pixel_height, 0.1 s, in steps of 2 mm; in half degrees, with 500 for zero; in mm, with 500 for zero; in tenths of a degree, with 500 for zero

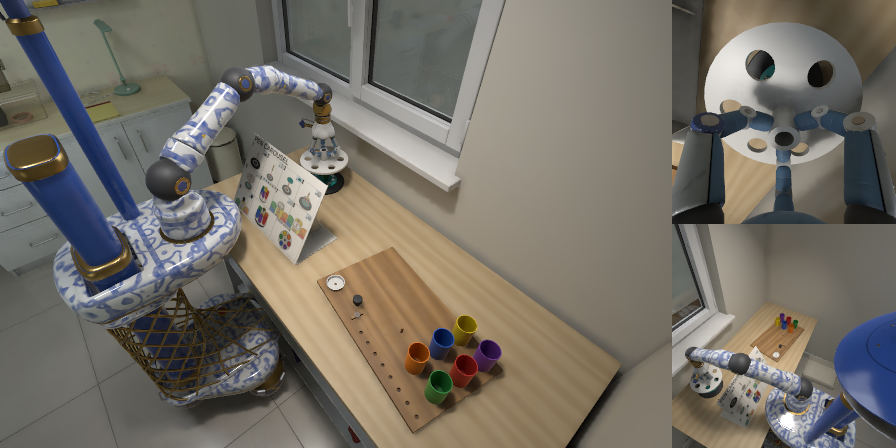R -48 790 1201, 0 100 1, 81 -1 58, 26, tips 0 -21 132, 18 10 132, -19 10 132. Base. Camera 1675, 0 70 71, 100 0 0

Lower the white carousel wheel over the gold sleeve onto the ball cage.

R323156437500500500485t500510494i485489488m517493489 B500500500
